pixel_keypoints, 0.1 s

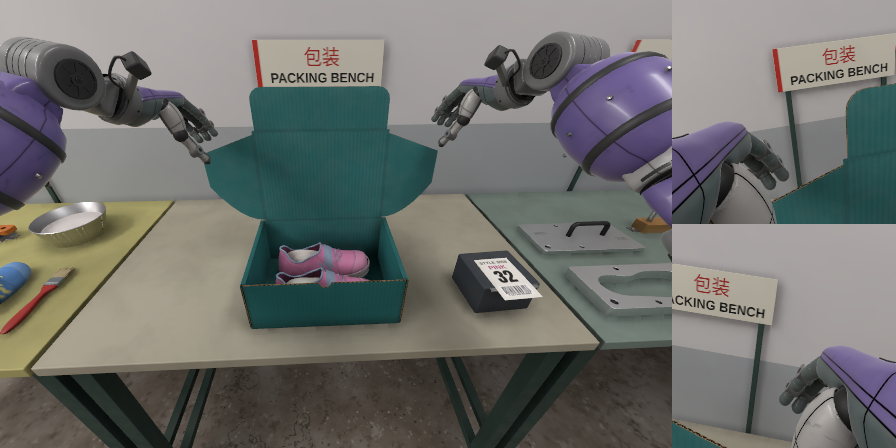R 214 -195 580, -44 53 73, 11 -77 62, 66, tips 15 6 124, 21 87 126, 4 88 125, -12 88 122. L -240 -149 530, 44 53 73, 18 74 -65, 66, tips 15 -6 124, 22 -87 125, 4 -87 125, -12 -88 122. Base. Head 0 33. Camera 485, 0 -84 -55

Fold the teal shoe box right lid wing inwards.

R653276500606373503601340497t500500501i500500500m500500500r500500500 L307283540362386540366347538t500500500i500500500m500500500r500500500 B500500500
